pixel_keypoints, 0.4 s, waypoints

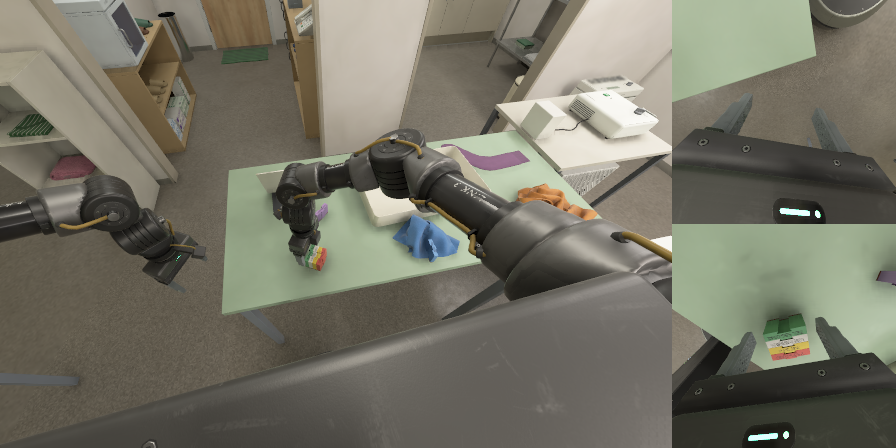R -91 82 789, 0 56 83, 32 -79 53, 84. L -388 131 665, 0 56 83, -31 79 -53, 84. Base. Head -14 56. Camera 1544, 0 -56 -83

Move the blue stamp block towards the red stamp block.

R470500454469545473478519448 L330540500 B500500500 E501500
